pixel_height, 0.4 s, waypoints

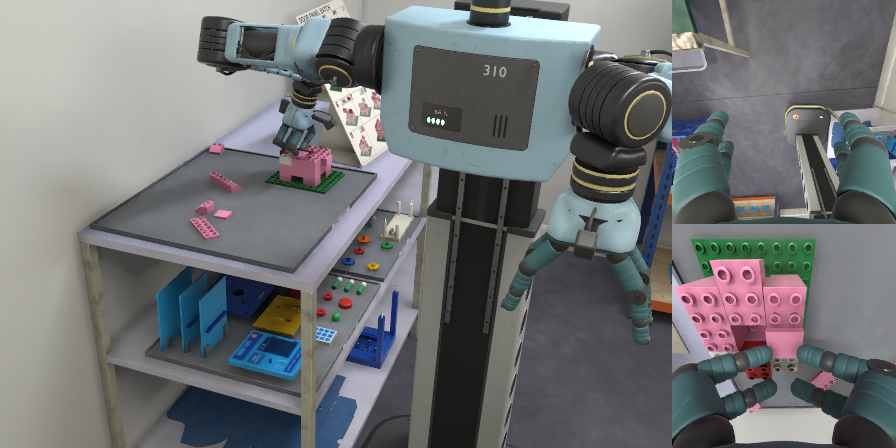R -96 644 1640, -22 97 10, -39 0 -92, 20, tips 19 -17 109, 19 19 109, -19 14 108, -19 -15 108. L 262 417 639, 0 100 0, -90 0 43, 112, tips 19 66 131, 19 -66 131, -19 -66 131, -19 66 131. Base. Camera 728, 1 45 89, 100 -2 0

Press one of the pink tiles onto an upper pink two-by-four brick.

R290157071500500500485t500504498i500493497m500499499r500502499 L576305311500500500500 B500500500
